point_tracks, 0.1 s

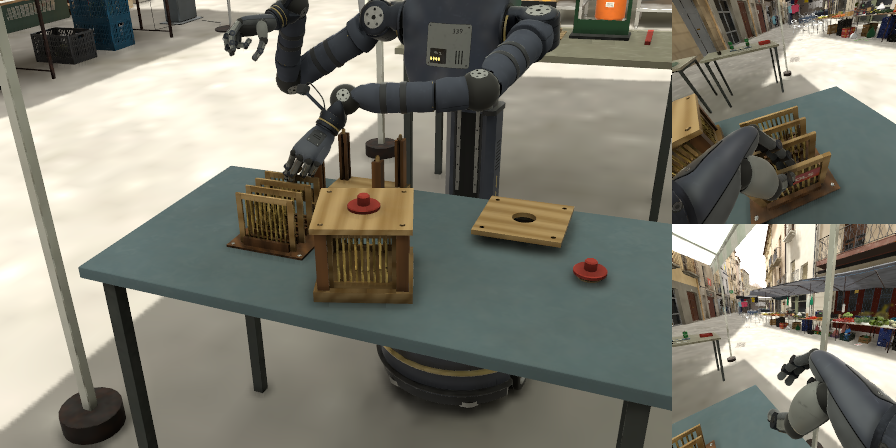R -232 -433 1815, -15 93 -33, -94 -24 -24, 42, tips 15 18 124, 24 75 125, 7 75 126, -10 40 66, -22 39 60. L -105 -115 1725, -37 73 57, 41 -42 81, 2, tips 15 -37 124, 24 -54 126, 7 -55 125, -10 -40 61, -21 -39 55. Base. Camera 783, -5 -90 -44
0: (252.2, 12.0, 1.854)
1: (255.0, 55.2, 1.822)
2: (231.0, 47.8, 1.807)
3: (0.015, 0.018, 0.124)
4: (0.024, 0.075, 0.125)
5: (0.007, 0.075, 0.126)
6: (-0.010, 0.040, 0.066)
7: (-0.022, 0.039, 0.060)
10: (308.6, 135.0, 1.656)
11: (293.2, 173.3, 1.734)
12: (289.0, 176.8, 1.716)
13: (0.015, -0.037, 0.124)
14: (0.024, -0.054, 0.126)
15: (0.007, -0.055, 0.125)
16: (-0.010, -0.040, 0.061)
17: (-0.021, -0.039, 0.055)
base: (0.000, 0.000, 0.000)

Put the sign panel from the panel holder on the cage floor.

0: (252.2, 11.9, 1.854)
1: (255.0, 55.2, 1.822)
2: (231.0, 47.8, 1.807)
6: (-0.010, 0.040, 0.065)
7: (-0.021, 0.039, 0.059)
10: (307.9, 126.4, 1.647)
11: (292.3, 165.5, 1.724)
12: (288.4, 168.5, 1.708)
13: (0.015, -0.045, 0.122)
14: (0.023, -0.050, 0.124)
15: (0.006, -0.052, 0.124)
16: (-0.010, -0.041, 0.059)
17: (-0.021, -0.040, 0.053)
